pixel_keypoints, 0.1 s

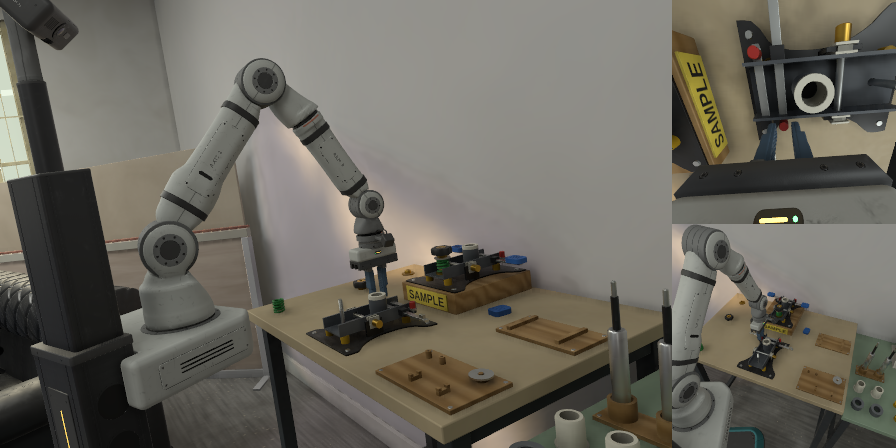R 105 171 1294, 15 98 14, -87 19 -46, 20. Base. Camera 417, -14 -98 -13

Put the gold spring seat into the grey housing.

R534517502547585502533591503
